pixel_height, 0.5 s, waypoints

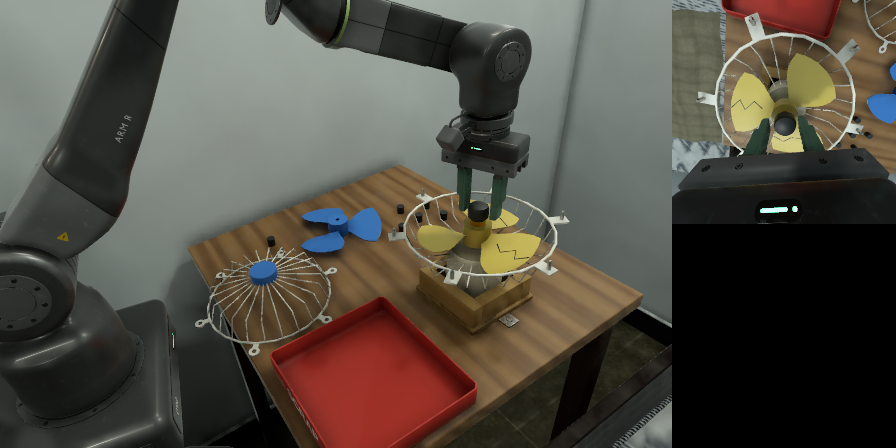R 180 388 599, 0 100 0, -75 0 66, 40. Camera 571, -6 55 83, 99 11 0

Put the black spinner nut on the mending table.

R478205183500479500460
